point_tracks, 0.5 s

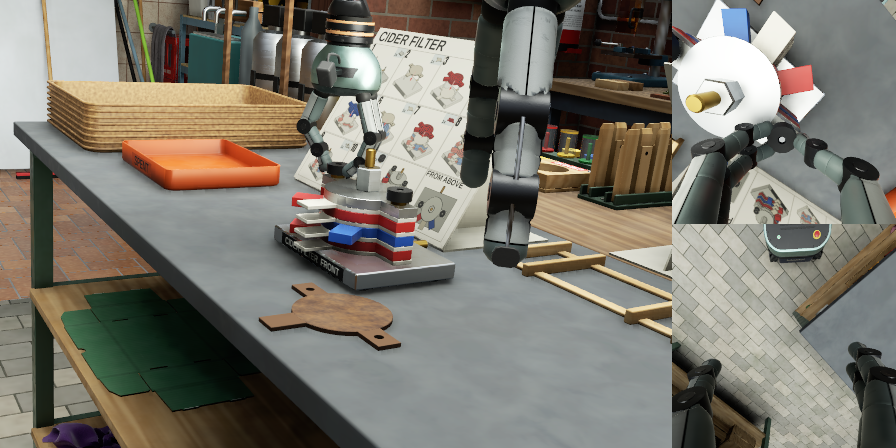R 81 -16 411, -9 96 26, 15 -25 96, 126, tips 0 -75 146, 12 74 147, -12 74 147. L 3 -79 1064, -8 96 27, -92 -18 35, 18, tips 0 17 144, 12 -19 146, -12 -16 146. Base. Camera 317, 9 -96 -27
0: (536.9, -67.1, 0.379)
1: (506.7, 227.8, 0.341)
2: (494.8, 163.1, 0.481)
3: (0.000, -0.075, 0.146)
4: (0.012, 0.074, 0.147)
5: (-0.012, 0.074, 0.147)
10: (345.6, 66.0, 1.032)
11: (323.8, 159.0, 1.071)
12: (351.1, 163.5, 1.057)
13: (0.000, 0.017, 0.144)
14: (0.012, -0.019, 0.146)
15: (-0.012, -0.016, 0.146)
base: (0.000, 0.000, 0.000)

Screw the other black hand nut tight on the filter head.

0: (536.5, -67.3, 0.378)
1: (506.1, 228.3, 0.340)
2: (494.3, 163.0, 0.480)
10: (346.6, 65.1, 1.030)
11: (337.5, 159.0, 1.072)
12: (338.4, 162.4, 1.050)
13: (0.000, -0.016, 0.125)
14: (0.012, 0.008, 0.134)
15: (-0.012, 0.009, 0.134)
